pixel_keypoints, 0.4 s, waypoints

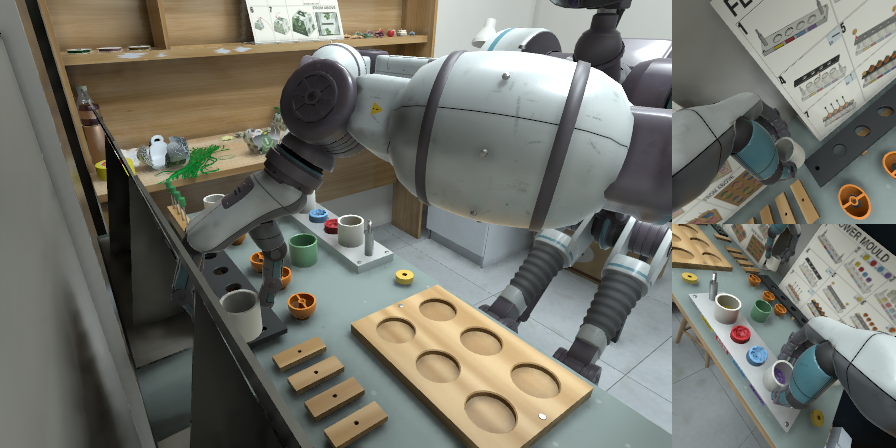R -73 -74 920, 2 90 45, -51 39 -76, 46, tips 21 23 153, 34 90 155, 9 88 155. L -119 93 511, 1 89 45, 93 -16 32, 42, tips 22 -25 153, 34 -87 154, 9 -88 155. Camera 408, -2 -89 -45

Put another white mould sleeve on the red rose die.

R458349482473423492449440474t500491500i500512500m500512500 L447420567471545555436556566t501491498i499504499m500505499
